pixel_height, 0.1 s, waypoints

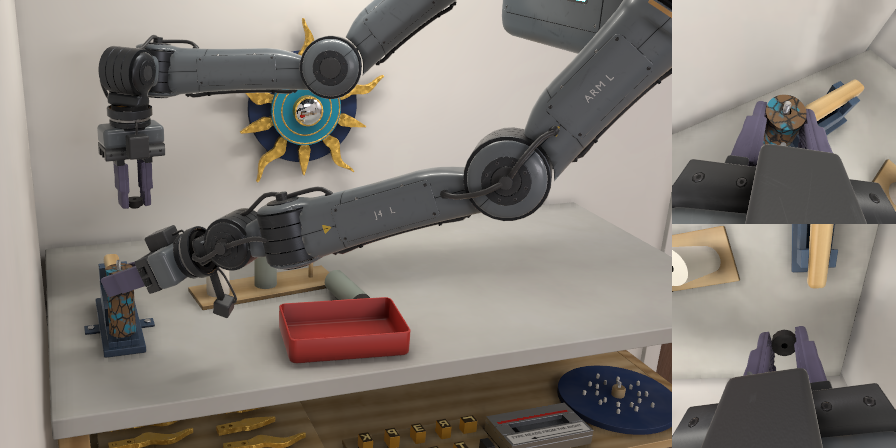R -314 447 1281, 0 100 0, -88 0 -48, 25. L -289 501 1080, -83 45 32, 36 0 93, 37. Base. Camera 609, 1 35 94, 100 -3 0

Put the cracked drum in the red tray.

R133197161500500500484 L120269123500500499473 B500500500
